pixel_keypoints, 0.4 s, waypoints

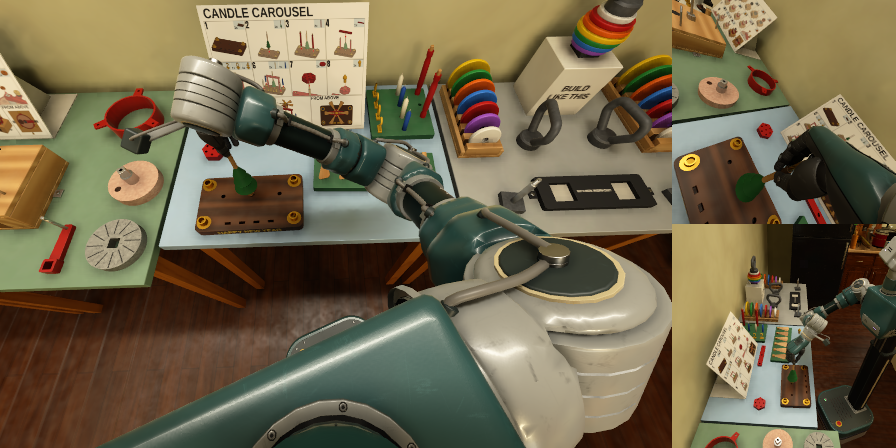R -226 -150 530, 0 37 93, -56 -77 31, 0, tips 15 40 124, 21 53 125, 3 55 126, -13 49 122, -27 51 110. Base. Camera 1448, 0 -42 -91

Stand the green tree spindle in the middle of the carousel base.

R360320518390395514387385514t499508497i500497499m501492496r500501500l500500500 B500500500
